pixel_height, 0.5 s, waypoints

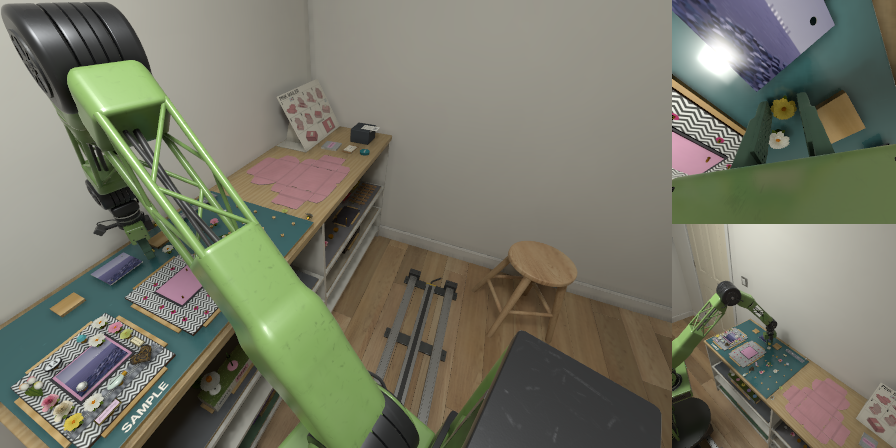R -591 650 653, 0 100 0, -64 0 77, 34. Base. Camera 671, 0 63 78, 100 0 0

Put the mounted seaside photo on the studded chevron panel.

R146250037500498500502 B500500500
